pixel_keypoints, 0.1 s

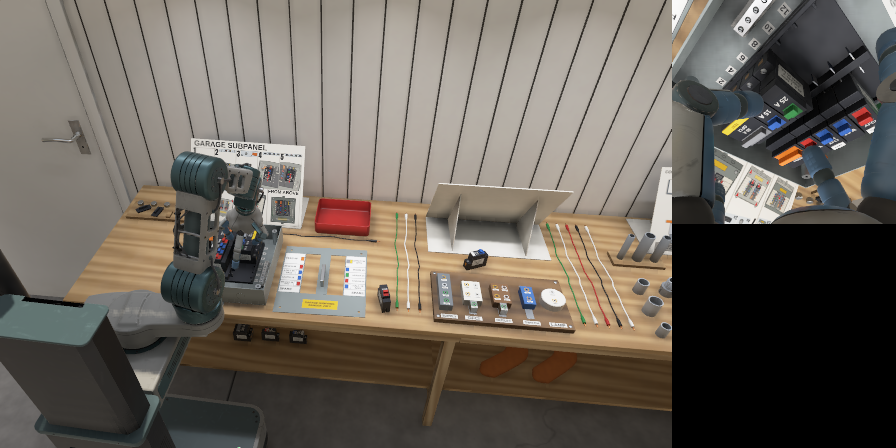R -300 47 1520, -20 58 79, -97 -21 -9, 58, tips 0 -37 157, 104 0 152, 0 40 158, -105 0 152. Base. Camera 1939, 1 -76 -65

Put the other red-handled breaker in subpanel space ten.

R409487500421525500394516500t500499501i514500491m500500500r484500489
